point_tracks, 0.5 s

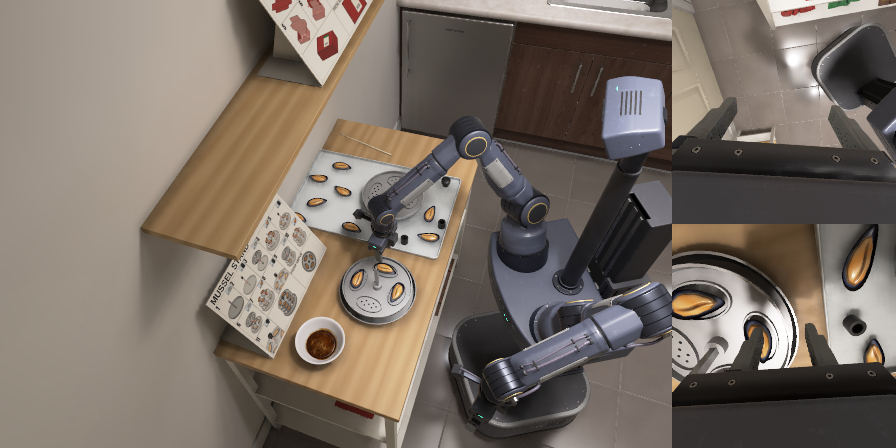R 152 89 1676, 9 58 81, 49 -73 47, 49. L 354 444 1274, 2 54 84, 57 -70 43, 110. Base. Camera 1503, -10 -58 -81
0: (381.6, 229.3, 1.579)
1: (377.5, 258.8, 1.660)
2: (387.1, 242.5, 1.692)
10: (491.4, 391.9, 1.173)
11: (491.9, 383.0, 1.302)
12: (467.9, 428.2, 1.245)
base: (0.000, 0.000, 0.000)

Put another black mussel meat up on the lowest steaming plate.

0: (380.0, 205.0, 1.651)
1: (373.9, 233.9, 1.734)
2: (387.6, 219.9, 1.762)
10: (491.2, 391.6, 1.173)
11: (491.7, 382.8, 1.302)
12: (467.7, 428.0, 1.245)
